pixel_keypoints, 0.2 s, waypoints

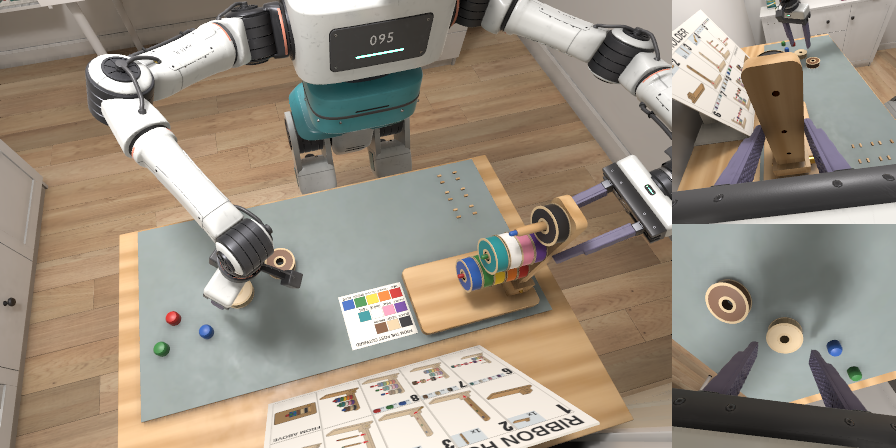R -201 116 765, -30 33 89, -43 79 -44, 79. L 367 25 672, -79 46 40, -25 -85 47, 60. Base. Camera 799, -1 -48 -88

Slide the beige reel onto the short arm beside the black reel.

R404572525 L787470500701495497722547503 B500500500
